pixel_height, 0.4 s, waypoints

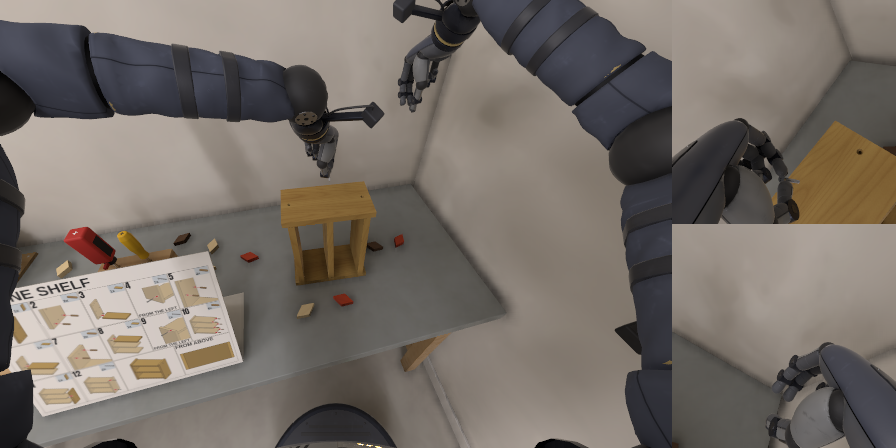R 168 209 571, 0 100 0, -18 0 98, 21, tips 16 29 124, 24 65 125, 6 65 125, -10 40 66, -22 39 59. L -18 319 458, -1 100 0, -16 0 -99, 0, tips 17 -34 106, 19 -55 108, 6 -44 72, -10 -40 65, -22 -39 58. Base. Head 0 47. Camera 671, 0 73 68, 100 0 0

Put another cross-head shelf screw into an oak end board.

R409101462500500500499t501500500i500500500m500500500r500500500l500501499 L359179328501502500500t500500500i500500500m500500501r500500501l500500500 B500500500
